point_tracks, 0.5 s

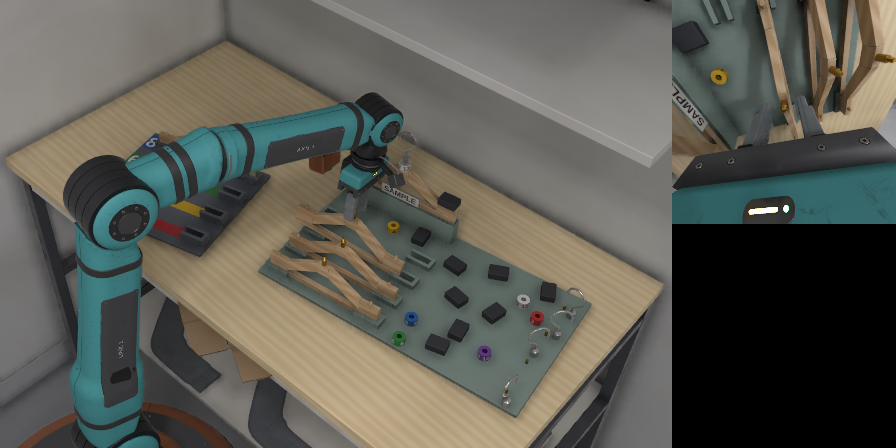R 40 -30 1834, -16 76 64, -56 46 -69, 36. Camera 1376, 3 -72 -69
0: (365.0, 162.3, 1.757)
1: (361.8, 202.6, 1.853)
2: (347.0, 214.9, 1.814)

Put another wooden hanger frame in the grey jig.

0: (361.8, 177.2, 1.781)
1: (358.9, 216.4, 1.876)
2: (344.2, 228.7, 1.838)
